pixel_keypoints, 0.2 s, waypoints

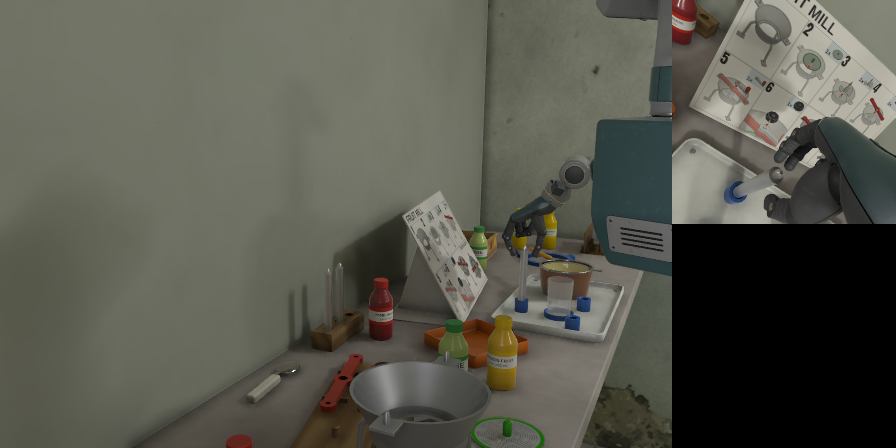R 457 65 1607, 1 98 19, -88 -8 48, 34, tips 15 22 124, 24 72 126, 7 71 125, -10 40 62, -21 39 58. Base. Camera 540, -1 -98 -20

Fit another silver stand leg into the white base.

R688448497696522498677520495t500501500i500499500m500500500r500500502l500500501 B500500500
